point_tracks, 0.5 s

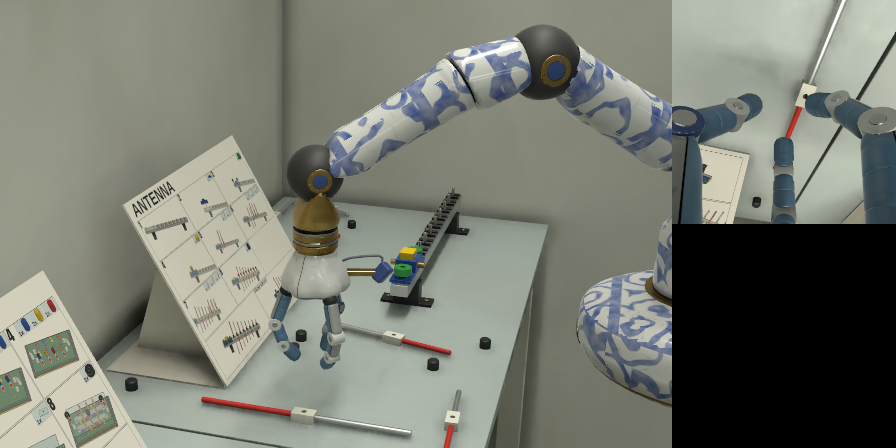R -28 172 1396, 0 94 34, -49 29 -82, 40, tips 0 -28 146, 24 14 147, -24 14 147. Base. Camera 713, 2 -94 -33
0: (314.5, 267.5, 1.356)
1: (325.7, 340.7, 1.421)
2: (303.4, 357.9, 1.372)
3: (0.000, -0.028, 0.146)
4: (0.024, 0.014, 0.147)
5: (-0.024, 0.014, 0.147)
base: (0.000, 0.000, 0.000)

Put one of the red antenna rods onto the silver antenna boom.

0: (302.4, 283.9, 1.321)
1: (309.2, 357.4, 1.388)
2: (295.6, 377.5, 1.334)
3: (0.000, -0.027, 0.146)
